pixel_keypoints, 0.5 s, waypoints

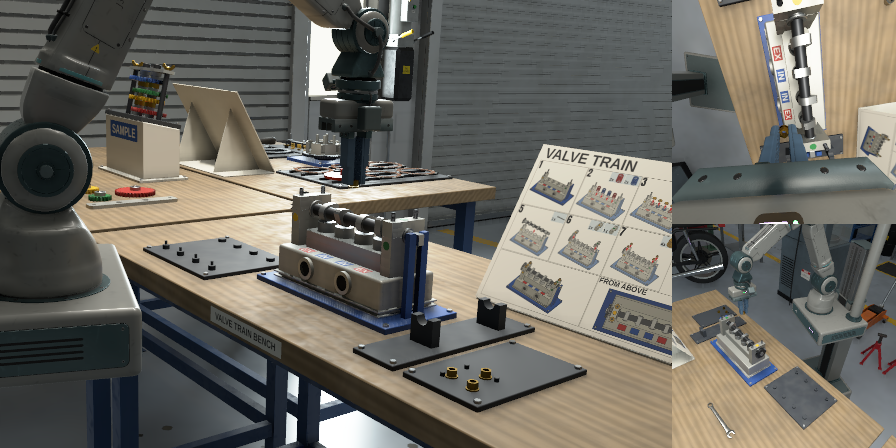R 28 -75 1320, -4 98 21, 83 -8 55, 12. Base. Camera 1244, 4 -98 -21

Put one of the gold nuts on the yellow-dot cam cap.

R486293565482402564484399565 B500500500
